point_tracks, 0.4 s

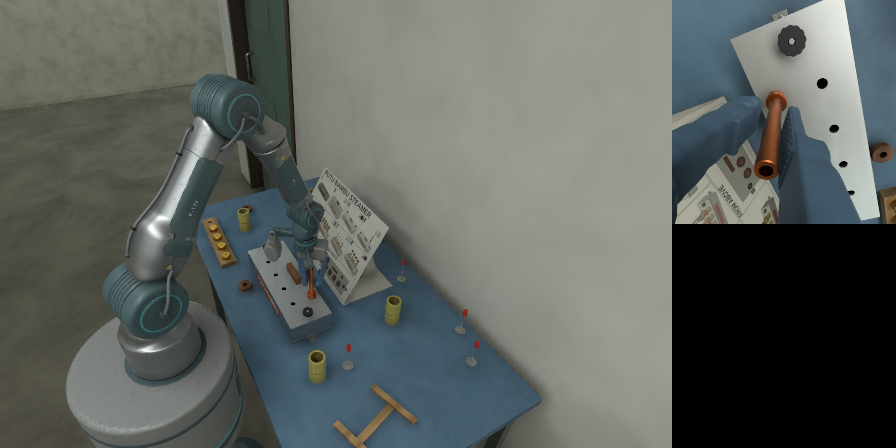R -83 167 1229, -1 80 60, -99 -10 12, 23. Base. Camera 1009, 1 -80 -60
0: (305.5, 248.3, 1.158)
1: (314.1, 280.2, 1.227)
2: (299.8, 278.5, 1.232)
base: (0.000, 0.000, 0.000)

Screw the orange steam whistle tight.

0: (306.6, 250.1, 1.151)
1: (313.5, 277.8, 1.235)
2: (302.0, 284.6, 1.211)
